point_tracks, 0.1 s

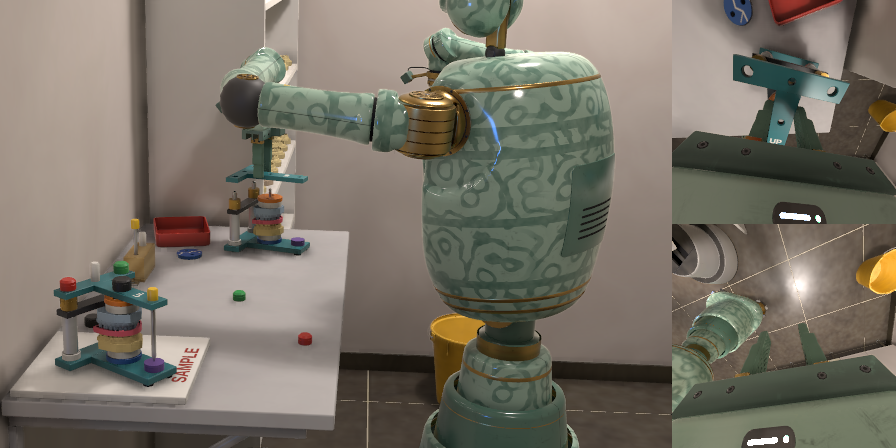R 245 -215 2389, -3 97 26, 16 -25 95, 40. L -154 -113 2070, -3 96 28, 31 -25 92, 30. Base. Camera 1486, 3 -96 -28
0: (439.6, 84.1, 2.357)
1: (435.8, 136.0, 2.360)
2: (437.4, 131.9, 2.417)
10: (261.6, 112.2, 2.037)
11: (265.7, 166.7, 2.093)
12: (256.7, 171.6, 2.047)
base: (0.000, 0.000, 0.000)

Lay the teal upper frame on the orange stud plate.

0: (439.7, 84.1, 2.357)
1: (435.9, 136.0, 2.360)
2: (437.5, 131.9, 2.417)
10: (261.5, 114.9, 2.038)
11: (264.6, 169.7, 2.090)
12: (257.4, 173.7, 2.053)
